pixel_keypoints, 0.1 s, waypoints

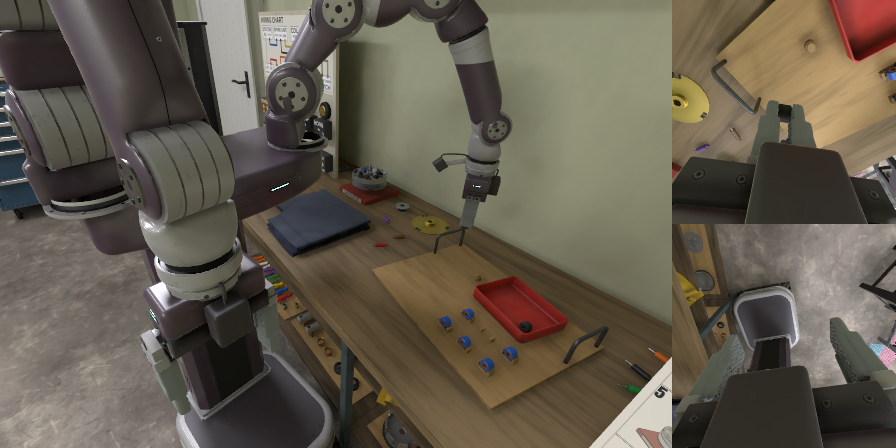R -118 152 366, -1 86 51, -72 35 -60, 94. L 314 -11 808, -2 85 52, -38 47 -79, 14. Base. Camera 555, 1 -86 -51

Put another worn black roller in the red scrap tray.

R370579501434663501338759501 L650432459637507469638500455 B500500500
